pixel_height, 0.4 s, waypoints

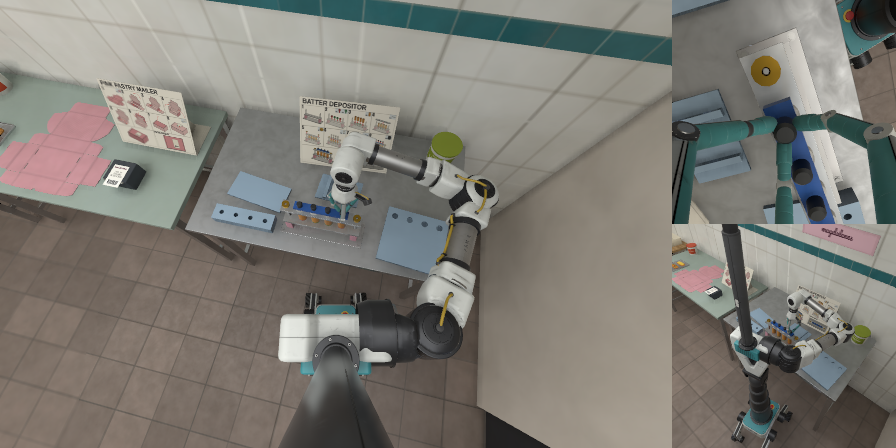R 21 886 392, -2 100 -1, -89 -2 -46, 16, tips 0 -14 198, 14 8 199, -12 7 199. Base. Head 0 69. Camera 1094, 0 93 36, 100 0 0

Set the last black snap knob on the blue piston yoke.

R342211206500500500504t500497500i502502500m498501500 B500500500
